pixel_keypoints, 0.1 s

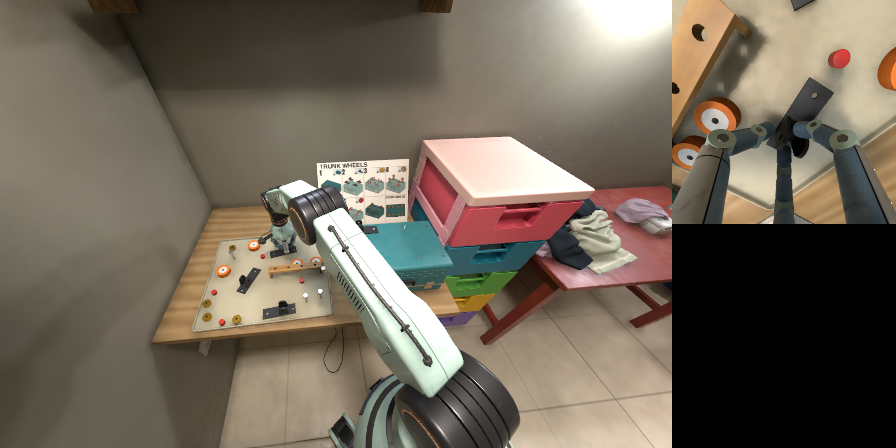R -207 100 933, 0 72 69, -31 -66 69, 25, tips 0 -20 146, 18 10 147, -17 10 147. Base. Camera 757, 0 -72 -69

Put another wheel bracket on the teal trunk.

R445504500450538505449530496t500504500i496497500m505497500
